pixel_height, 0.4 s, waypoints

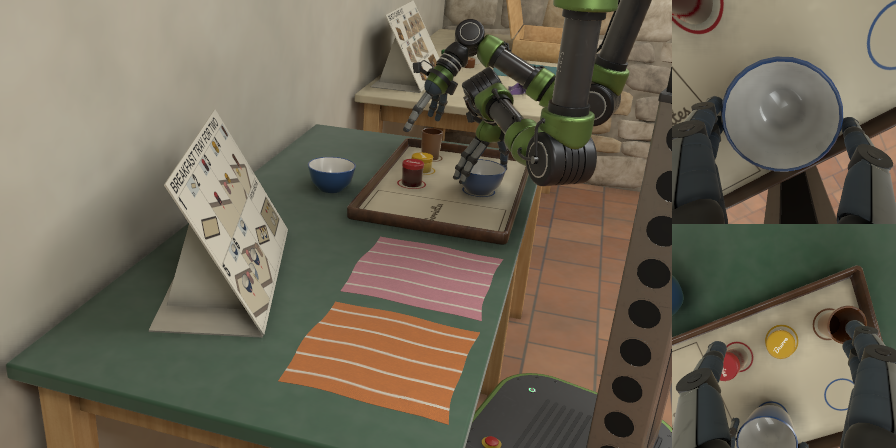R 242 557 1914, -28 94 19, 56 0 83, 126, tips 0 -75 145, 12 74 146, -12 74 146. L 381 634 1759, -10 99 14, 83 0 56, 126, tips 0 74 145, 12 -73 147, -12 -73 147. Base. Camera 696, 1 41 91, 100 -4 0

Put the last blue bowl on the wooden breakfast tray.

R392124139496505494500t500500500i500500500m500500500 L478144135497492497500t500500500i500499500m500501500 B500500500
